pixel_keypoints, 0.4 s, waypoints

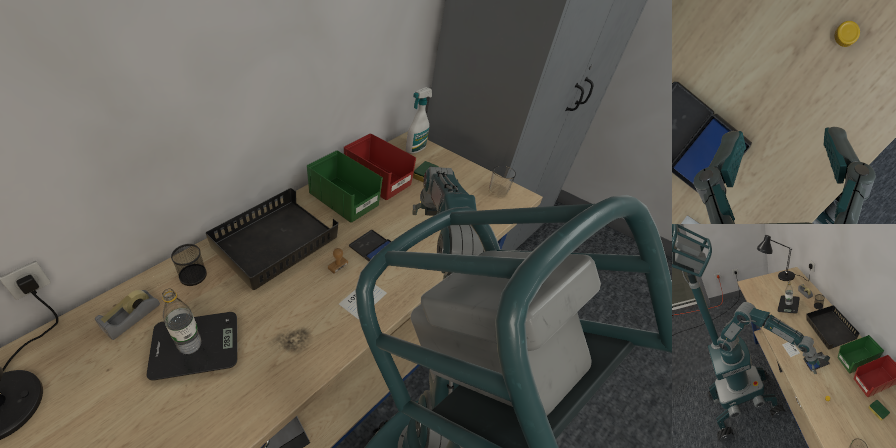R 275 -34 1299, 2 39 92, 100 5 -5, 56. Base. Camera 996, 0 -74 -68

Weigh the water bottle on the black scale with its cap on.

R617460583598486575622491570 B500500500
